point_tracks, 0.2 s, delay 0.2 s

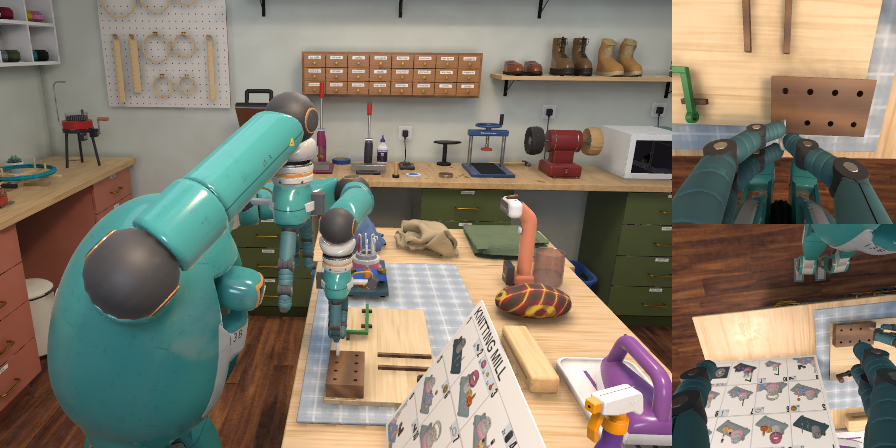R -62 81 804, 0 95 31, 9 -30 95, 126, tips 0 -75 146, 12 74 147, -12 74 147. L 2 226 1128, -1 95 31, -8 31 -95, 0, tips 0 8 146, 12 -7 147, -12 -7 147. Base. Camera 1540, 1 -95 -30
0: (291.5, 199.5, 0.767)
1: (284.0, 299.2, 0.734)
2: (300.7, 259.5, 0.873)
3: (0.000, -0.075, 0.146)
4: (0.012, 0.074, 0.147)
5: (-0.012, 0.074, 0.147)
10: (336.2, 278.7, 1.091)
11: (335.4, 334.1, 1.118)
12: (336.1, 329.3, 1.137)
13: (0.000, 0.008, 0.146)
14: (0.012, -0.007, 0.147)
15: (-0.012, -0.007, 0.147)
base: (0.000, 0.000, 0.000)

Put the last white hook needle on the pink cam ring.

0: (291.4, 199.6, 0.767)
1: (283.9, 299.3, 0.735)
2: (300.6, 259.5, 0.873)
10: (336.6, 262.6, 1.082)
11: (335.7, 318.9, 1.110)
12: (336.5, 314.3, 1.129)
13: (0.000, 0.005, 0.145)
14: (0.012, -0.005, 0.146)
15: (-0.012, -0.005, 0.146)
